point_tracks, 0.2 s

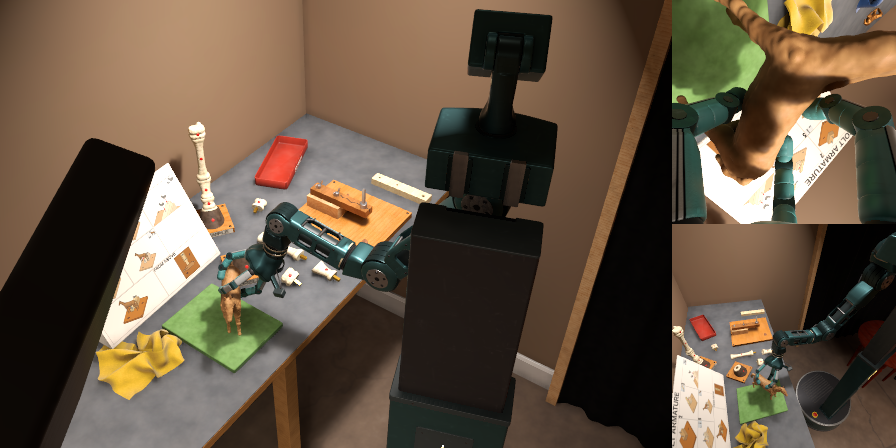R -269 151 1826, -81 53 26, -56 -56 -61, 47, tips 0 -44 153, 22 13 149, -22 13 150. Base. Camera 2252, 0 -76 -65
0: (263.6, 259.4, 1.794)
1: (234.0, 291.5, 1.846)
2: (216.2, 277.5, 1.805)
3: (0.000, -0.044, 0.153)
4: (0.022, 0.013, 0.149)
5: (-0.022, 0.013, 0.150)
base: (0.000, 0.000, 0.000)

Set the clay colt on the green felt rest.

0: (263.7, 263.2, 1.802)
1: (232.1, 293.5, 1.849)
2: (218.5, 282.7, 1.818)
3: (0.000, -0.026, 0.149)
4: (0.019, 0.011, 0.148)
5: (-0.019, 0.011, 0.148)
